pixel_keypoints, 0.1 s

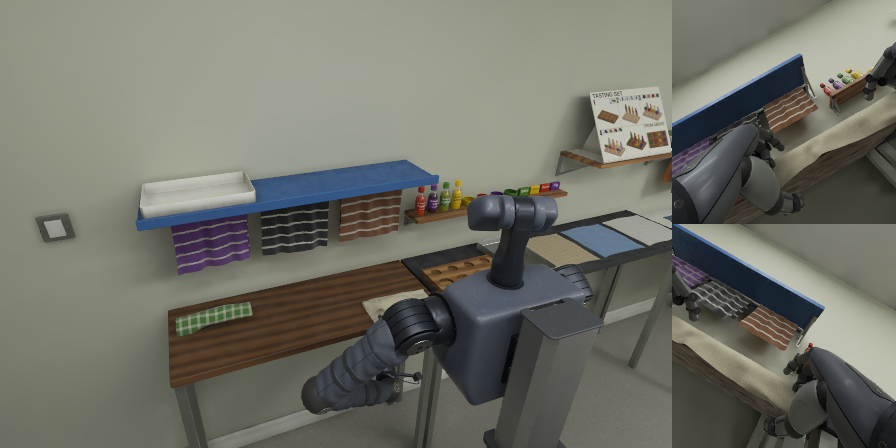R 342 326 1517, -55 -20 81, -12 -94 -31, 45, tips 15 6 125, 15 88 126, 6 43 75, -10 40 66, -22 39 59. L 155 365 1449, -12 -29 95, 3 96 29, 45, tips 15 -6 124, 15 -87 126, 6 -43 74, -10 -40 66, -21 -39 59. Base. Camera 1816, -1 -89 -45

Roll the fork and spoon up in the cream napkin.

R617650500592644501591617499t500500500i500499500m500500500r500500500l500500500 L551681500543666501543638499t500500500i500500500m500500500r500500499l500500500 B500500500
